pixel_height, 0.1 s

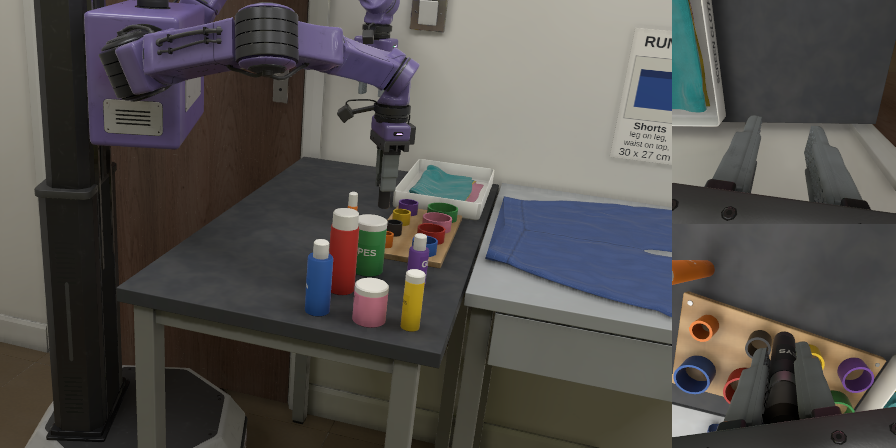R 123 411 1379, 1 100 1, -24 0 97, 22. L 107 305 1787, 0 100 0, -89 0 45, 40. Base. Camera 517, 2 34 94, 100 -7 0

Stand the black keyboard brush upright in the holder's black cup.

R395192095500501500497 L371089212 B500500500
